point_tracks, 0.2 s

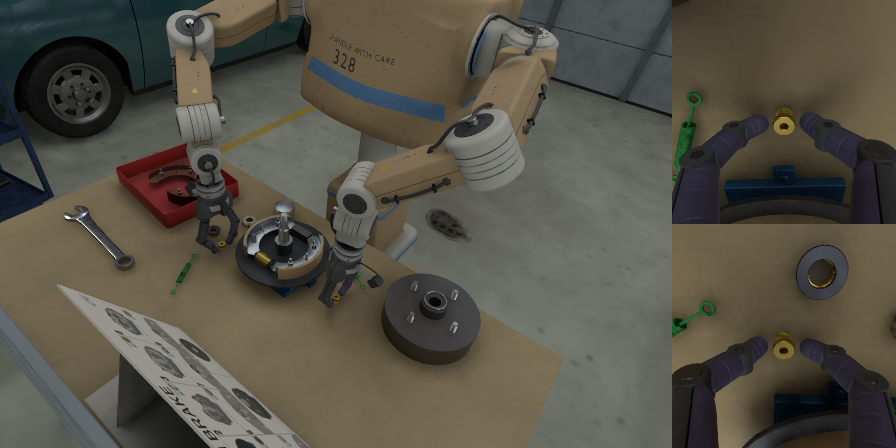R -271 46 1021, -2 79 61, 62 -47 63, 26, tips 0 -21 146, 0 21 147. L 1 156 929, -15 71 69, -62 48 -62, 25, tips 0 21 146, 0 -20 146. Base. Camera 744, 8 -75 -65
0: (212.8, 201.0, 0.947)
1: (213.1, 247.4, 1.007)
2: (228.2, 237.7, 1.035)
3: (0.000, -0.021, 0.146)
4: (0.000, 0.021, 0.147)
10: (344.6, 259.2, 0.846)
11: (328.9, 301.4, 0.915)
12: (341.8, 289.2, 0.943)
13: (0.000, 0.021, 0.146)
14: (0.000, -0.020, 0.146)
base: (0.000, 0.000, 0.000)

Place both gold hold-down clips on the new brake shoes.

0: (212.8, 201.1, 0.948)
1: (213.0, 247.6, 1.007)
2: (228.1, 237.9, 1.036)
3: (0.000, -0.022, 0.146)
4: (0.000, 0.020, 0.147)
10: (344.7, 259.3, 0.846)
11: (328.8, 301.6, 0.915)
12: (341.7, 289.4, 0.943)
